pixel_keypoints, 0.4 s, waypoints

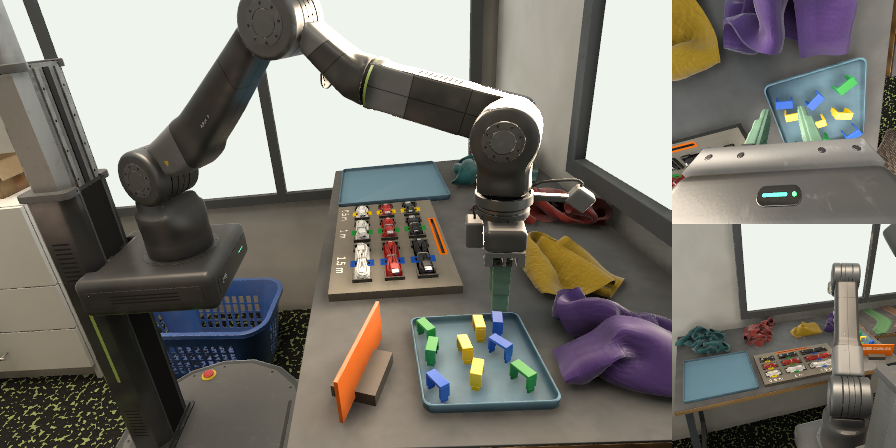R 228 95 602, 11 90 41, -25 43 -87, 39. Base. Camera 433, -11 -90 -41

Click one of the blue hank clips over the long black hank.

R663515522 B500500500
